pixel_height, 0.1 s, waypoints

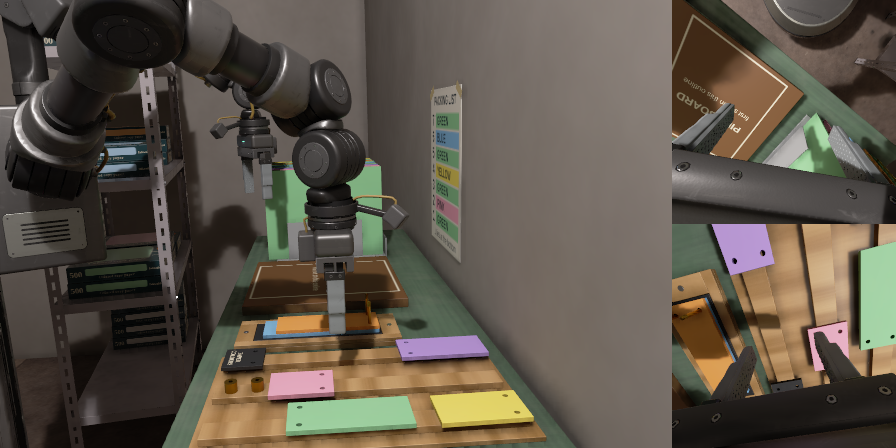R -10 262 690, 0 100 1, 4 1 -100, 68. L -177 157 1172, 0 100 0, -45 0 89, 110. Base. Camera 349, -1 20 98, 100 4 0

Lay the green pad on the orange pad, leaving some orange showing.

R325347082499500500500 L257189192 B500500500
